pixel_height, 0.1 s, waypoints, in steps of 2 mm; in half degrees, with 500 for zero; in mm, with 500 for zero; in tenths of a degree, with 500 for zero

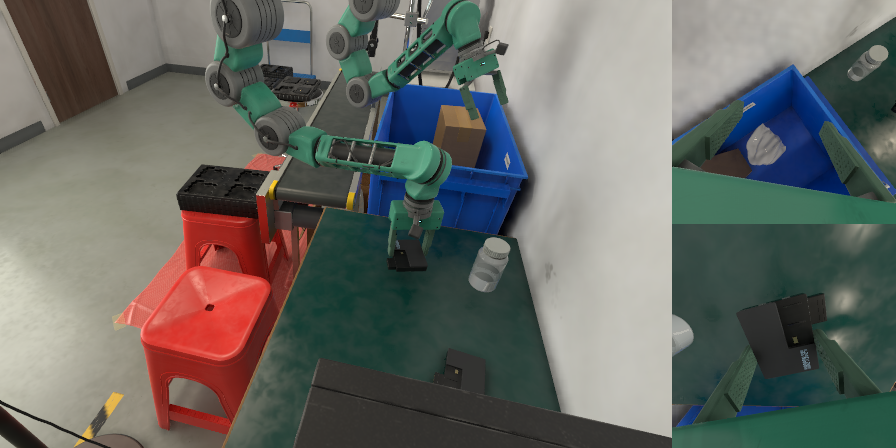R 200 606 659, 0 100 0, -100 0 -6, 73. L 436 359 986, 44 82 -37, -83 21 -52, 104. Base. Camera 1440, 2 62 78, 100 -4 0

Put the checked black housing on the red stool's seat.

R393255417500500500491 L488106540500499500500 B500500500
